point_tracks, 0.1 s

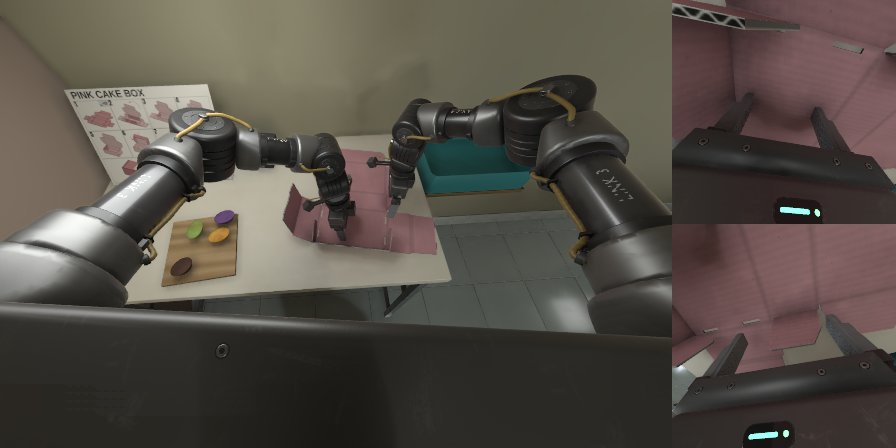R 181 -80 782, -1 54 84, 13 -83 54, 110. L 27 4 767, 17 51 84, 13 -86 50, 80. Base. Head 3 60. Camera 682, 0 -50 -87
0: (399.1, 172.0, 0.682)
1: (390.4, 214.7, 0.747)
2: (390.6, 183.7, 0.817)
10: (337.3, 202.2, 0.666)
11: (345.1, 211.1, 0.792)
12: (341.4, 238.1, 0.742)
base: (0.000, 0.000, 0.000)
head: (0.050, 1.049)

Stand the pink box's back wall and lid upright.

0: (399.2, 172.4, 0.673)
1: (390.6, 215.7, 0.738)
2: (390.5, 184.5, 0.809)
10: (336.8, 205.2, 0.679)
11: (344.6, 213.5, 0.805)
12: (341.0, 240.2, 0.755)
